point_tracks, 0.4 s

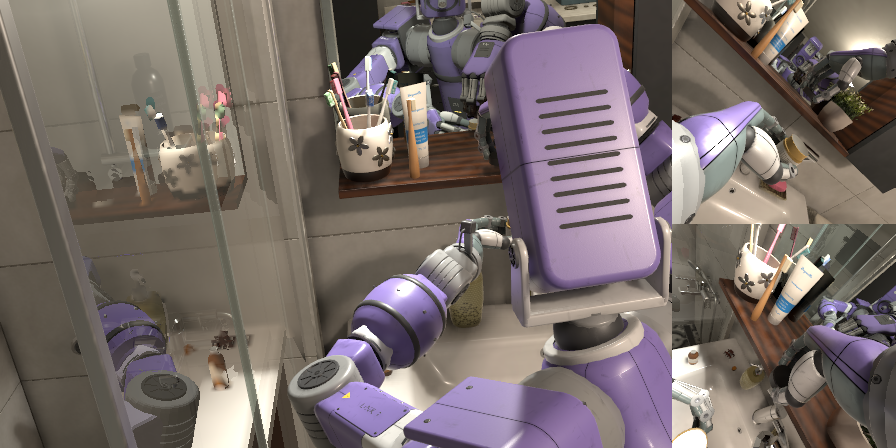R 292 -123 1422, 12 90 43, -53 -31 79, 36, tips 15 23 124, 22 73 125, 4 74 125, -12 69 122. L 304 13 1353, 93 -9 35, 36 36 -86, 35, tips 15 -21 124, 21 -71 126, 4 -72 125, -12 -65 122. Camera 938, -12 -90 -42
0: (496.4, 89.1, 1.371)
1: (509.7, 157.9, 1.400)
2: (488.1, 150.4, 1.444)
3: (0.015, 0.023, 0.124)
4: (0.022, 0.073, 0.125)
5: (0.004, 0.074, 0.125)
6: (-0.012, 0.069, 0.122)
10: (452.1, 237.9, 1.311)
11: (523.4, 236.9, 1.329)
12: (505.4, 224.9, 1.377)
13: (0.015, -0.021, 0.124)
14: (0.021, -0.071, 0.126)
15: (0.004, -0.072, 0.125)
16: (-0.012, -0.065, 0.122)

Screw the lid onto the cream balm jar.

0: (497.2, 94.4, 1.346)
1: (509.8, 162.1, 1.385)
2: (489.2, 158.7, 1.410)
3: (0.016, 0.041, 0.119)
4: (0.021, 0.061, 0.123)
5: (0.004, 0.068, 0.123)
10: (452.0, 237.9, 1.311)
11: (520.9, 235.2, 1.336)
12: (507.7, 226.5, 1.370)
13: (0.019, -0.059, 0.110)
14: (0.020, -0.048, 0.118)
15: (0.004, -0.059, 0.121)
